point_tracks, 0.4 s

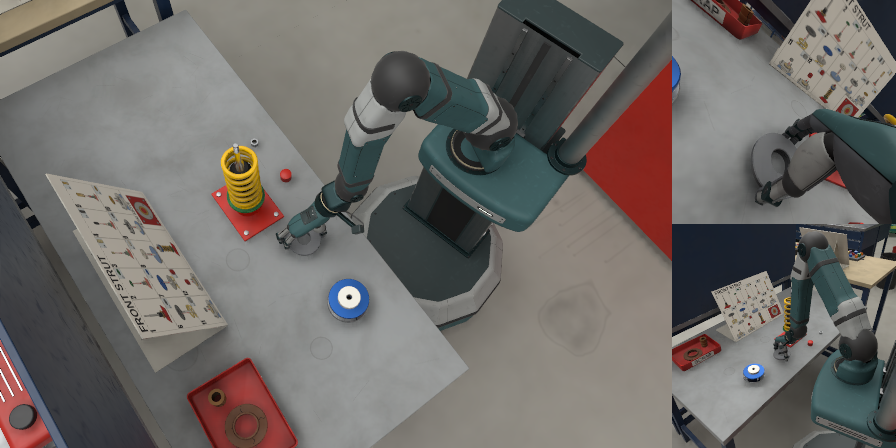R -79 37 1452, -5 39 92, -95 27 -17, 78, tips 15 0 125, 21 93 126, 4 94 125. Base. Camera 1372, 6 -39 -92
0: (303.6, 219.0, 1.341)
1: (322.0, 232.4, 1.460)
2: (284.6, 243.3, 1.444)
3: (0.015, 0.000, 0.125)
4: (0.021, 0.093, 0.126)
5: (0.004, 0.094, 0.125)
base: (0.000, 0.000, 0.000)

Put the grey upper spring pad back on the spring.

0: (303.7, 214.2, 1.316)
1: (319.2, 229.2, 1.433)
2: (287.5, 238.3, 1.419)
3: (0.016, 0.022, 0.125)
4: (0.020, 0.079, 0.127)
5: (0.004, 0.085, 0.125)
